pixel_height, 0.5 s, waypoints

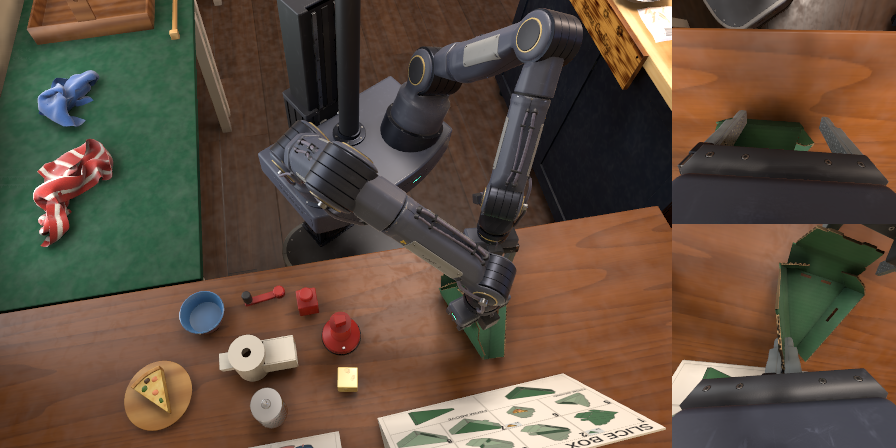R 250 999 346, 4 100 3, 89 -5 45, 3. L 311 1068 503, 0 98 -17, 100 1 9, 106. Base. Camera 1116, -3 86 50, 100 3 0

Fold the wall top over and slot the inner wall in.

R468319109499500500497 L487271053503524514499 B500500500
